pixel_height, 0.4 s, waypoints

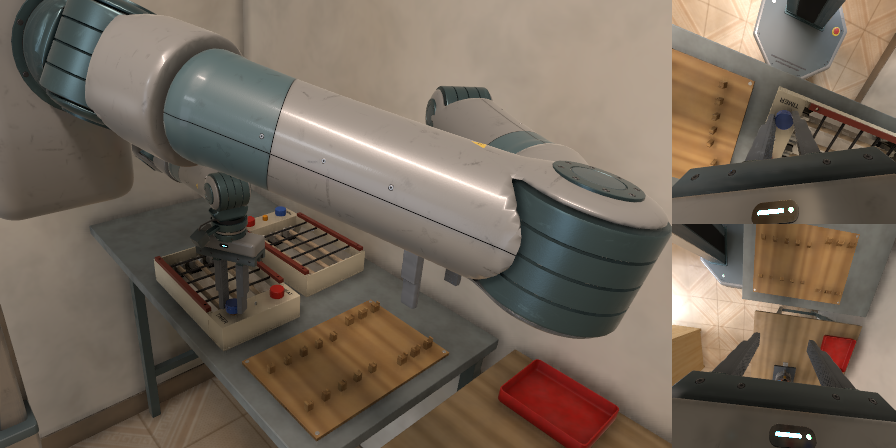R 165 425 648, 0 100 0, 76 0 65, 88. L -181 648 889, 0 100 0, -94 0 33, 31. Base. Camera 725, 2 45 89, 100 -5 0

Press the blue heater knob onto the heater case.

R431285300500500499500 L232305071500498500469 B500501500
